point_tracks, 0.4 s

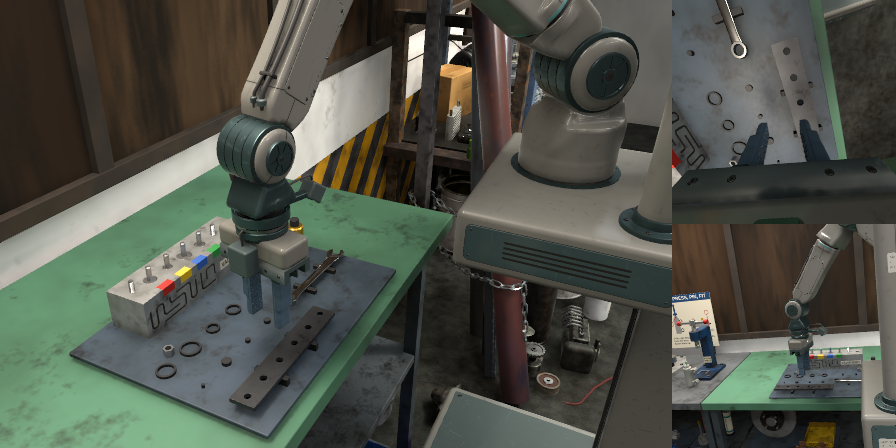R -89 113 787, 0 88 48, 78 29 -55, 38. Base. Camera 556, 0 -88 -47
0: (261.4, 228.9, 0.730)
1: (251.5, 300.9, 0.803)
2: (283.6, 317.6, 0.771)
base: (0.000, 0.000, 0.000)

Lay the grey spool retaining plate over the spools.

0: (280.2, 249.1, 0.721)
1: (265.9, 322.4, 0.791)
2: (304.6, 335.0, 0.767)
